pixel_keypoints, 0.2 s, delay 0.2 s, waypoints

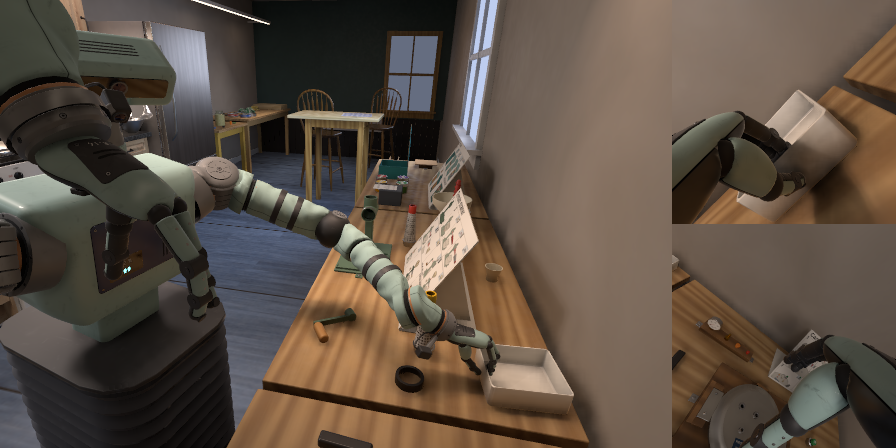R -141 46 295, -2 93 38, 91 18 -38, 81, tips 13 -10 103, 18 89 104, 3 90 105. L 305 301 779, 35 88 31, -93 28 24, 8, tips 13 -28 105, 20 -49 106, 5 -49 105. Base. Camera 598, 2 -93 -37

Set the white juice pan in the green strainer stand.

R294353503279564502371610502 L632640496640711495651708497t505462477i496521490m498519489 B500499500
